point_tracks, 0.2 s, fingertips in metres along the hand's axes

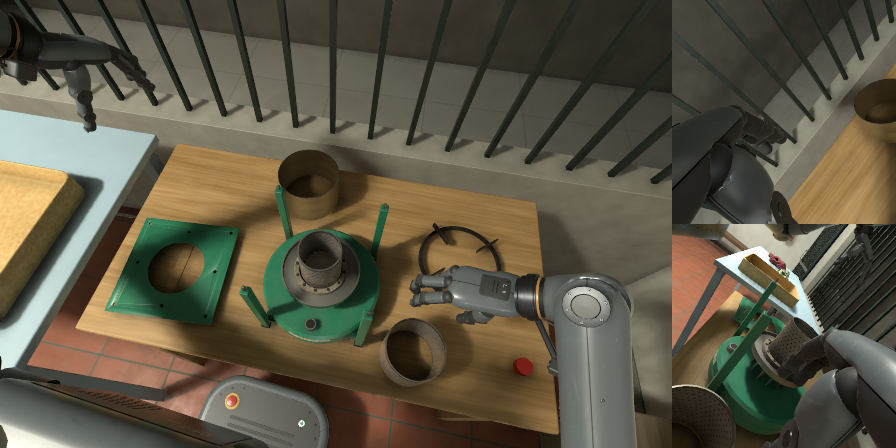R 180 143 599, -26 39 88, -89 -44 -7, 74, tips 17 2 124, 28 91 125, 6 94 124, -13 40 66. L -368 -205 587, -1 49 87, -51 75 -43, 96, tips 17 13 122, 29 -106 123, 6 -107 125, -18 -107 121. Base. Camera 1520, 1 -49 -87
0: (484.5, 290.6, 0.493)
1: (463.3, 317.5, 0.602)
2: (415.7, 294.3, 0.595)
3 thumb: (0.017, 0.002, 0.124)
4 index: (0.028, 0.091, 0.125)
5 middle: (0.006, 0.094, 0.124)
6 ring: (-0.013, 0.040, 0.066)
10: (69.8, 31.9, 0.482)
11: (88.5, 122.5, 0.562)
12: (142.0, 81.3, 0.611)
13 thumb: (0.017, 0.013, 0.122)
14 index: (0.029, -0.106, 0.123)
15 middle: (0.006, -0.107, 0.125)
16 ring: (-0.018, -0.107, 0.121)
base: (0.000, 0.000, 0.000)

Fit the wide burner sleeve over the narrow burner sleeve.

0: (500.3, 331.0, 0.496)
1: (468.8, 348.2, 0.605)
2: (432.0, 325.7, 0.599)
3 thumb: (0.017, 0.012, 0.124)
4 index: (0.027, 0.081, 0.125)
5 middle: (0.006, 0.083, 0.125)
10: (69.5, 31.9, 0.482)
11: (88.2, 122.5, 0.562)
12: (141.7, 81.2, 0.611)
